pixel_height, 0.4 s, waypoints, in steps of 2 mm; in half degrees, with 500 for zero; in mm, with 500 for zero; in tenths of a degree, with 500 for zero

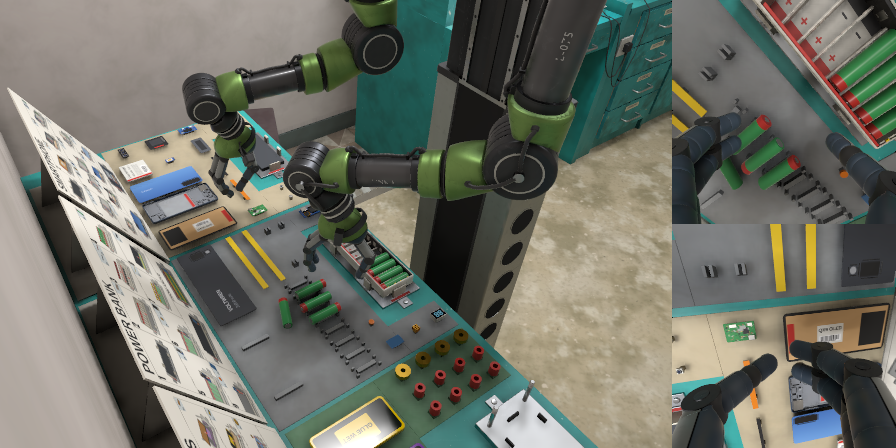R -215 779 986, -12 99 -7, -81 -14 -56, 11, tips 0 -15 145, 12 14 146, -12 14 147. L 14 802 768, -8 100 4, 97 8 -23, 76, tips 0 47 145, 12 -46 147, -12 -46 147. Base. Camera 1670, 1 67 74, 100 -2 0

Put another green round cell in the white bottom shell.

R233186446500500500499t500500500i500499500m500499500 L291288434492608494501t500500500i500499500m500501500 B500500500
